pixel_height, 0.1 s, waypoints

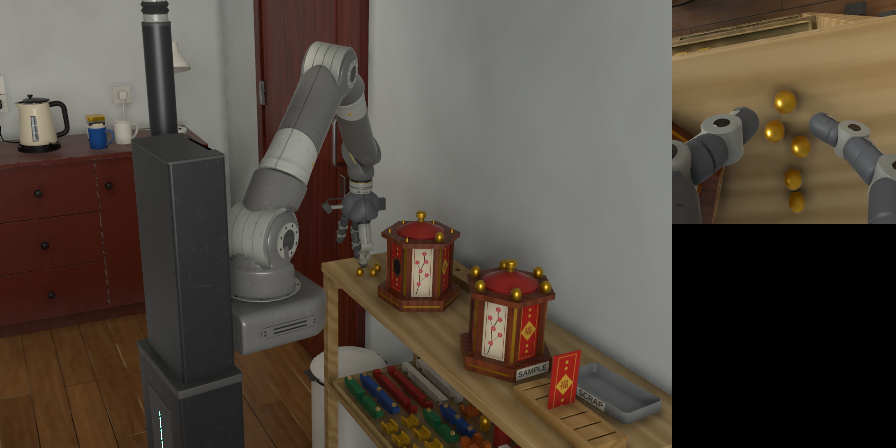R 63 765 1959, 0 100 0, -20 0 98, 39, tips 0 -32 176, 30 115 165, 0 30 178, -30 115 165. Base. Camera 826, 0 33 94, 100 0 0

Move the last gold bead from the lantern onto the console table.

R360236110499517500501t500499500i500508493m500500500r500508493 B501500499
